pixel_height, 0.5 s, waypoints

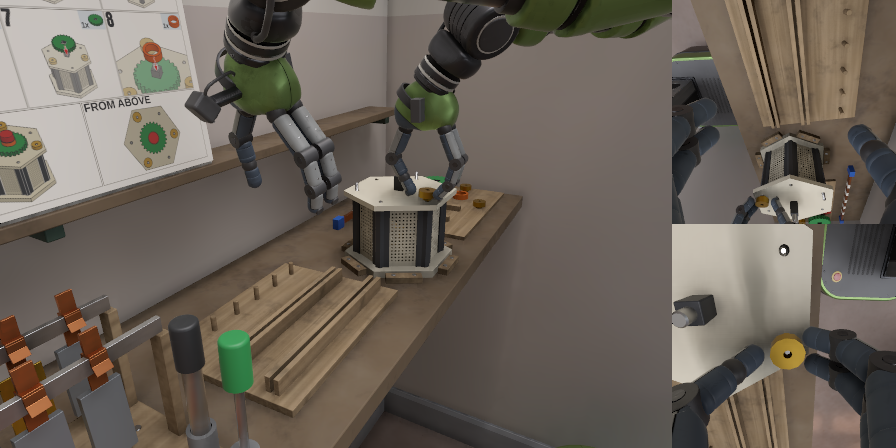R 129 207 675, 4 100 -1, 88 -4 -47, 29, tips 0 -24 146, 12 22 146, -12 23 147. L -60 148 503, 15 98 15, -72 0 69, 99, tips 0 59 146, 12 -58 147, -12 -57 147. Base. Camera 351, -1 36 93, 100 3 0

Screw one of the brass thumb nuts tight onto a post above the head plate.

R424186143500431502500t500500500i500500500m500500500 L284184202500500500501t500500500i500500500m500500500 B500500500
